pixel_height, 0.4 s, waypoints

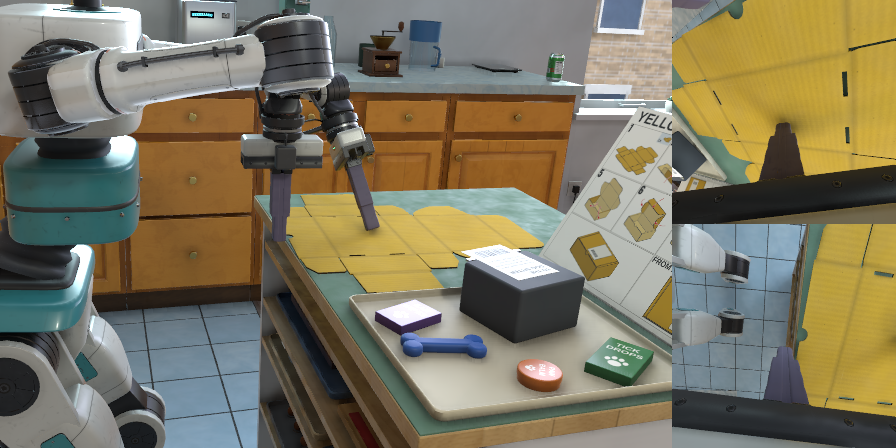R -73 411 1159, 0 100 0, 97 0 24, 0. L 89 415 1253, 35 86 -37, -10 42 90, 0. Base. Camera 433, 2 32 95, 100 -6 0

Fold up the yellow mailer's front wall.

R281235017500500501501 L368229003502500503500 B500500500
